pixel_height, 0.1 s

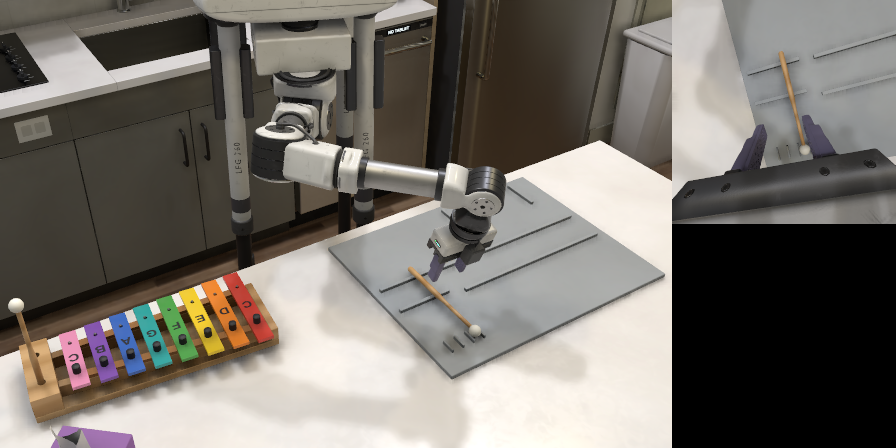R 206 913 1114, -17 95 26, 87 2 49, 50. Base. Camera 1041, 0 59 81, 100 0 0

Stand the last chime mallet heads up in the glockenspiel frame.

R455267128503498501500 B500500500
